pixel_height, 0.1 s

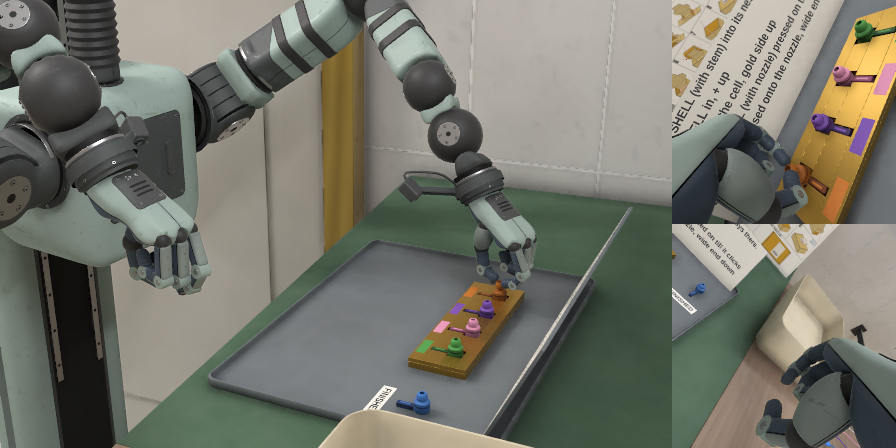R -157 374 788, 1 100 0, 83 -1 -55, 10, tips 14 23 90, 14 56 92, 6 36 62, -8 34 55. L 203 517 1097, 0 100 -1, -65 1 76, 1, tips 14 -28 90, 15 -49 91, 5 -36 59, -8 -34 53. Base. Camera 549, 0 36 93, 100 1 0

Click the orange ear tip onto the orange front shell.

R168292175500500500501t500500500i500500500m500500499r500500500 L500288030500500500499t500499499i500501499m500500500r500500500 B500500500
